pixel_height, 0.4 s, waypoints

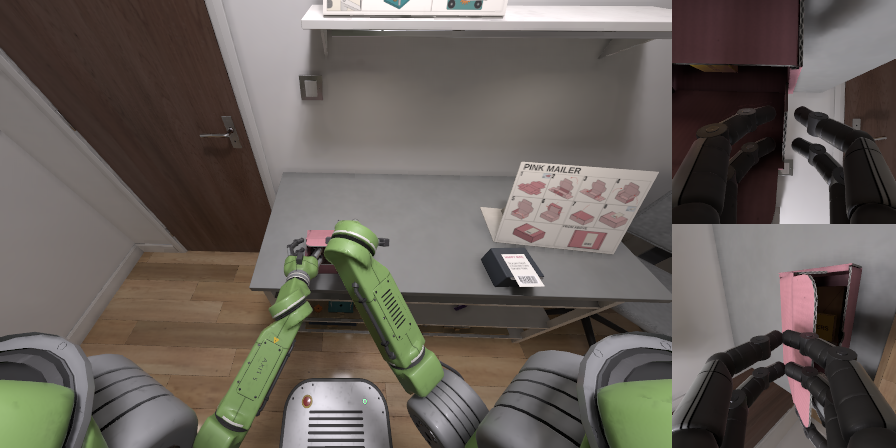R 32 508 381, 2 75 66, -1 67 -75, 0, tips 18 -8 146, 18 5 146, -18 7 145, -18 -6 146. L -92 593 405, 3 38 93, -100 0 3, 17, tips 18 17 146, 18 -16 146, -18 -16 146, -18 16 146. Base. Head 0 50. Camera 712, 0 77 64, 100 0 0

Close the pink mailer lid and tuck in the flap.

R346235203500501500500t500503499i500496498m500498499r500504498 L295249130495497501488t500494498i500508497m500510497r500491498 B500500500
